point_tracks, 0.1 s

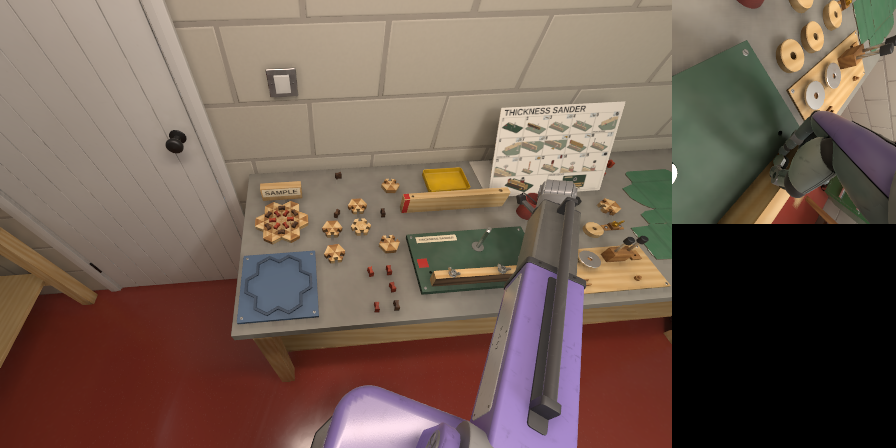R 547 114 895, -44 82 37, 87 29 41, 4, tips 15 32 122, 16 65 123, 6 36 87, -8 31 78, -18 32 70. Base. Camera 831, 0 -60 -80
0: (554.0, 229.0, 0.851)
1: (522.2, 261.7, 0.891)
2: (527.4, 263.7, 0.900)
3: (0.015, 0.032, 0.122)
4: (0.016, 0.065, 0.123)
5: (0.006, 0.036, 0.087)
6: (-0.008, 0.031, 0.078)
7: (-0.018, 0.032, 0.070)
base: (0.000, 0.000, 0.000)

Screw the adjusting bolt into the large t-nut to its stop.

0: (544.1, 227.3, 0.841)
1: (520.8, 262.8, 0.895)
2: (526.8, 263.4, 0.899)
3: (0.016, 0.042, 0.118)
4: (0.017, 0.053, 0.120)
5: (0.006, 0.034, 0.083)
6: (-0.008, 0.030, 0.074)
7: (-0.017, 0.031, 0.067)
